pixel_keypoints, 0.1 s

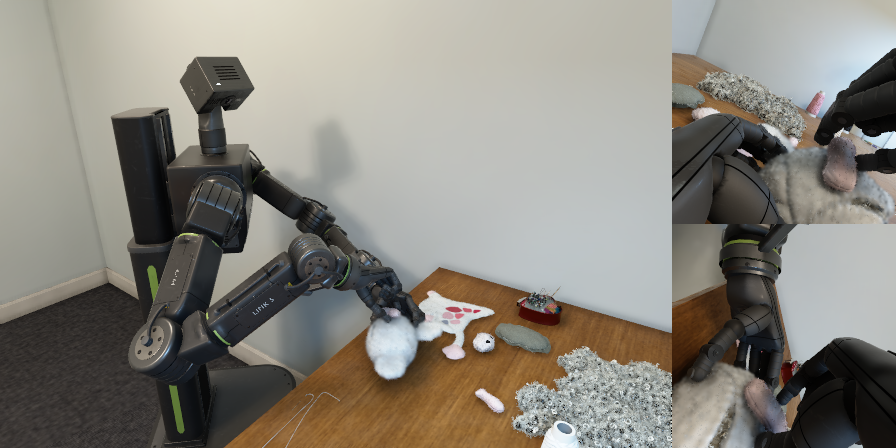R 105 163 807, 58 82 6, 55 -44 71, 16, tips 13 19 105, 12 58 105, 5 37 62, -8 34 55, -18 32 50. L 117 202 845, -19 62 -76, -96 6 28, 70, tips 13 2 104, 18 -81 105, 3 -81 105, -10 -74 102, -23 -76 91. Camera 537, -1 -93 -35

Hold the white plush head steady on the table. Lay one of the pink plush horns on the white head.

R520540486553625490560611485t500501500i500500500m500500499r500500499l500500500 L562585500539650498576650503t500488501i499507501m500503500r500500500
